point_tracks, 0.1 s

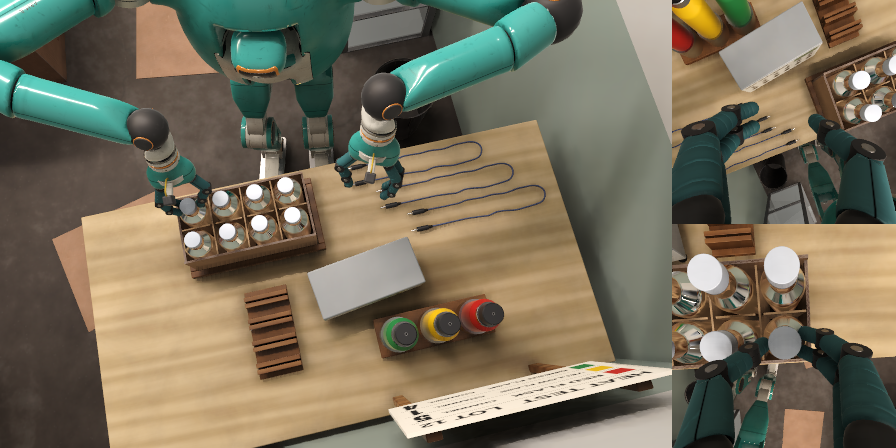R -313 -42 1106, 6 52 85, -98 20 -5, 29, tips 0 -24 146, 12 23 147, -12 21 146. L 61 -75 1011, -6 52 85, -98 -21 6, 54, tips 0 36 145, 12 -35 147, -12 -35 146. Base. Camera 1238, 0 -21 -98
0: (168.6, 168.5, 1.004)
1: (199.0, 200.8, 1.107)
2: (176.0, 205.3, 1.105)
3: (0.000, -0.024, 0.146)
4: (0.012, 0.023, 0.147)
5: (-0.012, 0.021, 0.146)
10: (374.0, 143.8, 0.909)
11: (347.5, 180.3, 1.013)
12: (385.1, 188.0, 1.009)
13: (0.000, 0.036, 0.145)
14: (0.012, -0.035, 0.147)
15: (-0.012, -0.035, 0.146)
base: (0.000, 0.000, 0.000)

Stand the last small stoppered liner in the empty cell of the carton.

0: (163.6, 166.3, 0.983)
1: (196.7, 199.6, 1.086)
2: (169.3, 204.5, 1.083)
3: (0.000, -0.030, 0.146)
4: (0.012, 0.029, 0.147)
5: (-0.012, 0.027, 0.146)
10: (374.1, 143.6, 0.909)
11: (347.4, 180.2, 1.013)
12: (385.3, 188.0, 1.008)
14: (0.012, -0.036, 0.147)
